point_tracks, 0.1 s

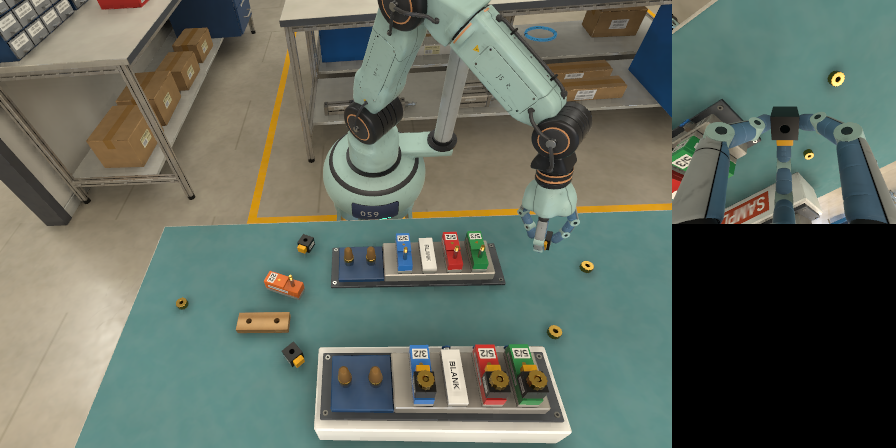R 429 30 811, 21 74 64, 46 50 -74, 31, tips 0 -23 146, 21 13 146, -20 11 146. Base. Camera 758, -8 -65 -76
0: (549.4, 191.7, 0.734)
1: (531.2, 231.3, 0.829)
2: (551.9, 244.2, 0.792)
3: (0.000, -0.023, 0.146)
4: (0.021, 0.013, 0.146)
5: (-0.020, 0.011, 0.146)
base: (0.000, 0.000, 0.000)

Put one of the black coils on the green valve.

0: (545.0, 187.8, 0.727)
1: (532.7, 229.5, 0.816)
2: (543.3, 240.2, 0.788)
3: (0.000, -0.014, 0.143)
4: (0.011, 0.006, 0.141)
5: (-0.010, 0.006, 0.141)
